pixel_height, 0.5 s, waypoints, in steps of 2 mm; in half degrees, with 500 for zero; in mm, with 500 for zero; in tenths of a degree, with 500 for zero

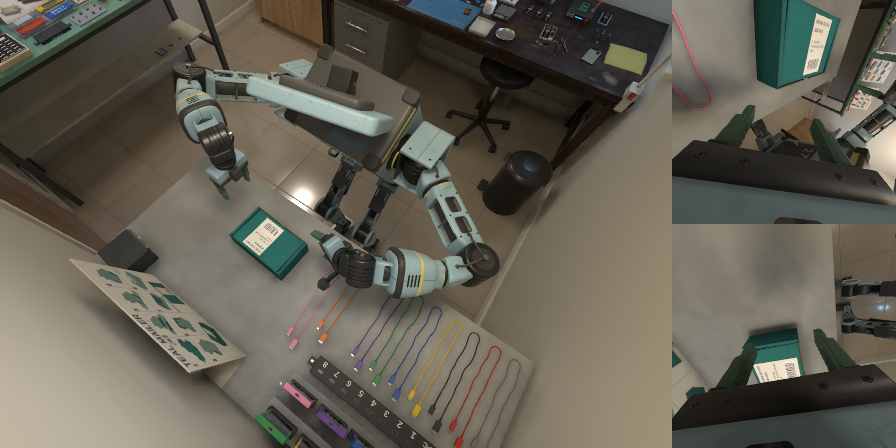R -319 869 556, -1 100 -4, 61 4 79, 80. L -48 895 368, -49 65 58, -41 -76 50, 78. Base. Camera 1883, -1 90 44, 100 1 0

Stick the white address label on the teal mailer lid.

R229179511501500500500 L321244494 B500500500
